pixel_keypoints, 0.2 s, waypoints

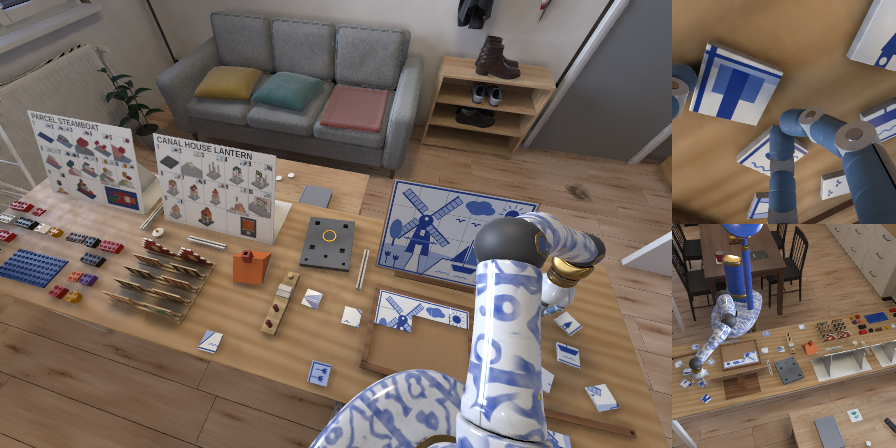R 558 248 759, 7 76 64, 24 61 -75, 40, tips 0 -71 146, 6 2 145, -7 2 146. Base. Head 45 54. Camera 789, 0 -59 -81

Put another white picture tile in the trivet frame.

R715588501691618493703639508t500499501i496499498m505499498 B500500500
